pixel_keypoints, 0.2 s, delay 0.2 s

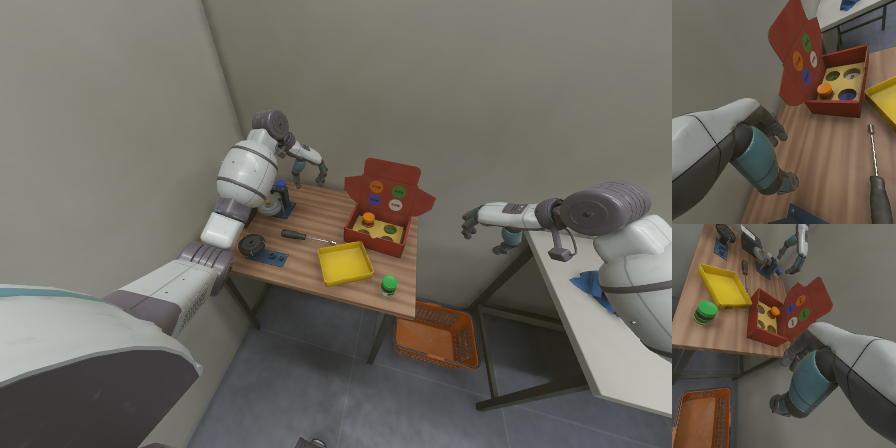R 408 46 619, 19 56 81, -64 -55 53, 56, tips 22 20 153, 30 96 155, 6 97 154. L -103 -160 861, -9 68 73, -91 25 -34, 62, tips 21 -17 153, 30 -99 155, 5 -100 155. Base. Head 22 46. Camera 681, 0 -70 -72

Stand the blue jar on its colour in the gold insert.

R663485501662536497632510504t500500500i500501500m500500500 L456381582447426563467419575t500500500i500500500m500500500 B500500500
